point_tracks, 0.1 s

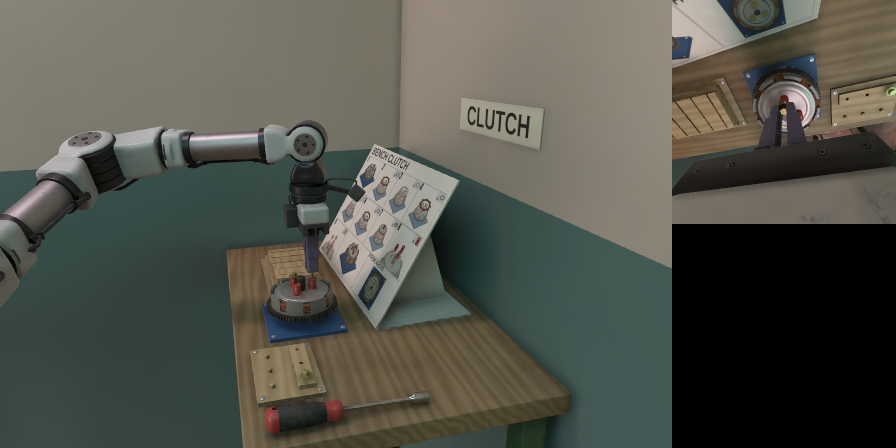R -45 73 918, 2 95 31, 23 30 -93, 9. Base. Camera 464, -2 -95 -31
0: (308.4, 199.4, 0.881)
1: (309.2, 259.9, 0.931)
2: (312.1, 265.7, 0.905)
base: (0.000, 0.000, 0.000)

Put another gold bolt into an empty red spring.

0: (308.5, 202.7, 0.883)
1: (309.7, 263.8, 0.929)
2: (311.7, 267.8, 0.911)
